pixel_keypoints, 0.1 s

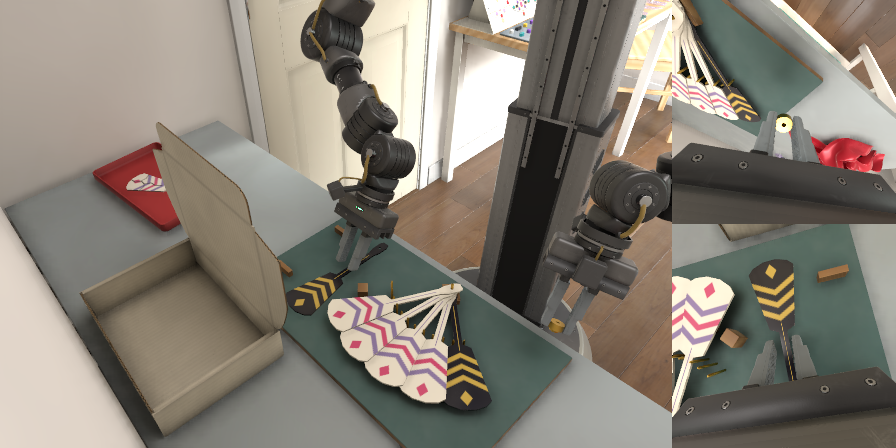R 23 67 952, -33 89 32, -66 -46 60, 23. L 328 143 743, -29 90 33, 87 39 -29, 20. Base. Camera 705, -5 -76 -64

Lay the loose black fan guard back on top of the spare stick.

R533475510 L757536500726647504713638496 B500500500
